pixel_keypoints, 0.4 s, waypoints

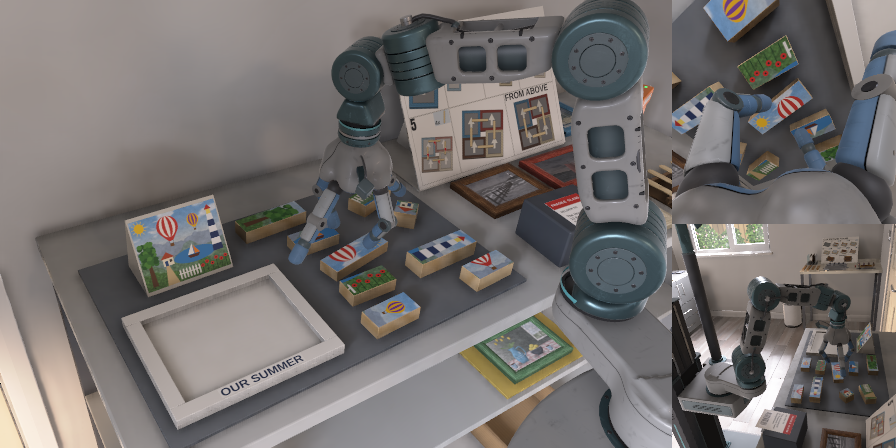R 24 7 984, -5 81 58, -75 -41 51, 52, tips 0 -35 158, 124 0 139, 0 35 158, -124 0 138. Camera 655, 5 -81 -58

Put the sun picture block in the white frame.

R523416513535531509501498515t500500500i499500500m500501500r500500500
